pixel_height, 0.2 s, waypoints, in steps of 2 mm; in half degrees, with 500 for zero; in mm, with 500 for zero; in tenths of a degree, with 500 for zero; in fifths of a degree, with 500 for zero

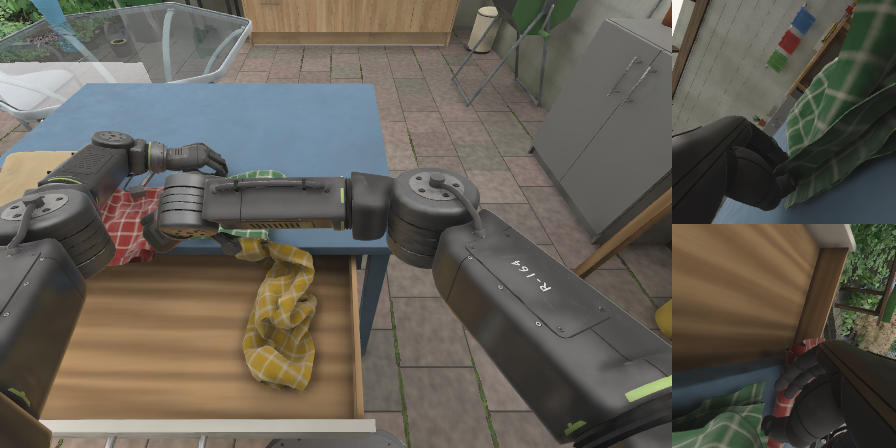R -280 425 343, -14 63 77, -83 35 -44, 26, tips 12 20 104, 18 59 105, 3 59 105, -11 59 103, -23 61 92. L -269 458 525, 46 85 26, -86 50 -12, 0, tips 14 -37 102, 17 -47 104, 4 -45 104, -11 -42 102, -23 -43 92. Base. Head 0 50. Camera 1263, 0 77 64, 100 0 0

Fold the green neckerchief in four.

R180229423500500500501t500500500i500500500m500500500r500500500l500500500 L220176402t500493497i500506498m500502499r500500500 E499500
